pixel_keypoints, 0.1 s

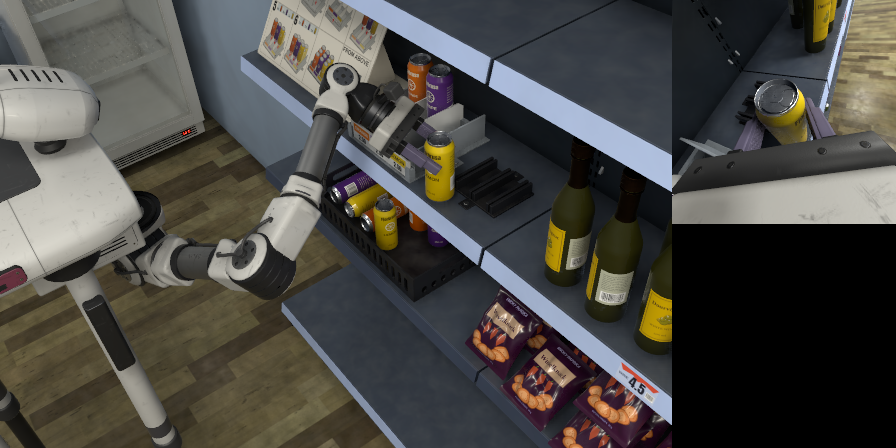R 188 -120 1290, 81 58 -3, -48 64 -60, 52. Base. Camera 1259, -11 -73 -68

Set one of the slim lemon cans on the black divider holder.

R549342500613375507591425493 B500500500
